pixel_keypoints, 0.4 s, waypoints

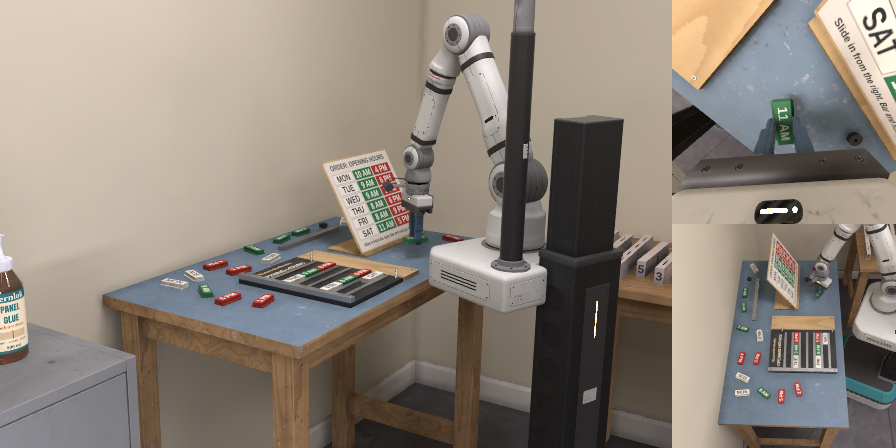R 226 31 2414, -1 97 24, -34 -23 91, 23. Base. Camera 669, 0 -97 -24

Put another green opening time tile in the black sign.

R559468444561534450556532439 B500500500
